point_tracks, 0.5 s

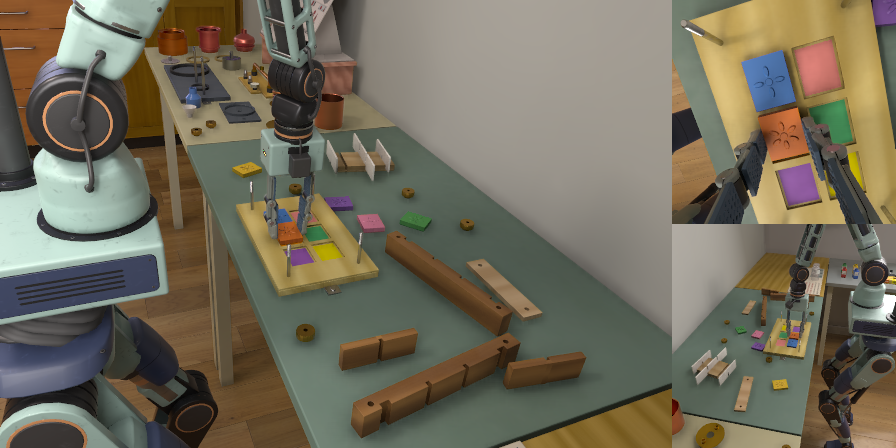R -88 0 1007, -10 81 58, 92 -14 35, 42. Base. Camera 564, 6 -86 -51
0: (290.3, 166.0, 0.938)
1: (270.6, 225.3, 0.996)
2: (302.8, 220.6, 1.018)
base: (0.000, 0.000, 0.000)

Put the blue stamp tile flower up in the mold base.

0: (289.0, 162.3, 0.941)
1: (273.8, 224.3, 0.993)
2: (301.1, 220.3, 1.011)
